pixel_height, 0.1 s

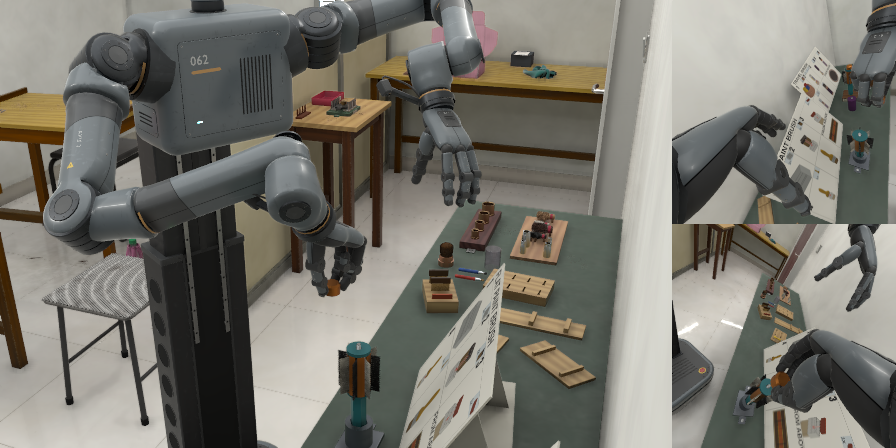R -15 545 1035, -5 100 5, 67 -1 74, 19, tips 17 28 124, 25 64 125, 6 64 124, -14 43 56. L 167 450 1205, -14 99 -8, -46 0 89, 96, tips 17 13 122, 29 -106 123, 6 -107 125, -18 -107 121. Base. Camera 885, -1 39 92, 100 1 0

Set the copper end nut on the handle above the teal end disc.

R337285330501482500485t501518495i499490497m500491496r500500500 L434186434 B500500500
